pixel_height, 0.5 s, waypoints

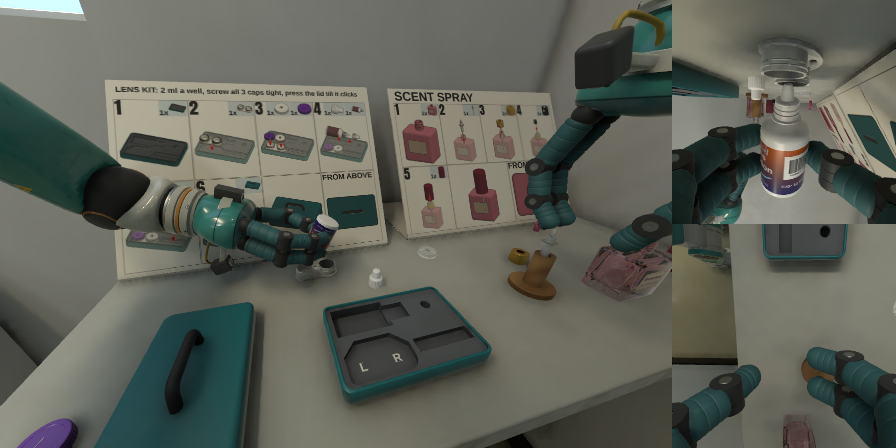R 228 86 181, 0 100 -1, -30 1 95, 32, tips 0 -25 145, 12 24 147, -12 24 147. L -28 151 274, 96 27 11, -11 0 99, 26, tips 0 22 145, 12 -21 146, -12 -21 146. Base. Head -14 26. Camera 216, 0 44 90, 100 0 0

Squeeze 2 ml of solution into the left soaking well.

R590222130500500500501t500499500i500500500m500500500 L315235065500500500485t500488496i500509498m500509498 B499500500 E500499
